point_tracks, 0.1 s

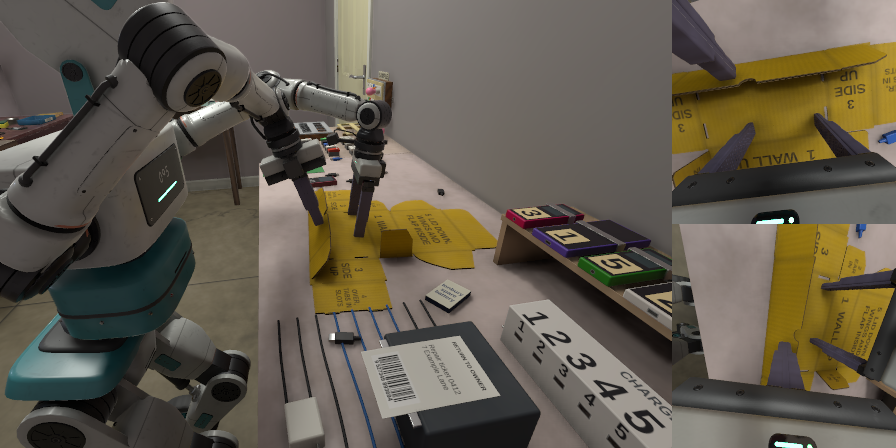R -42 -13 783, 33 83 45, 94 -33 -8, 0. L 50 -8 866, -13 89 44, -9 -45 89, 110. Camera 405, -1 -89 -46
0: (296.3, 170.2, 0.728)
1: (312.5, 218.9, 0.783)
2: (320.8, 216.0, 0.782)
10: (362.8, 174.4, 0.813)
11: (351.5, 208.9, 0.924)
12: (358.6, 232.0, 0.808)

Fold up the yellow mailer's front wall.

0: (299.4, 181.7, 0.740)
1: (319.9, 227.3, 0.795)
2: (327.8, 223.7, 0.792)
10: (364.1, 183.0, 0.823)
11: (351.5, 216.0, 0.933)
12: (358.5, 239.7, 0.818)
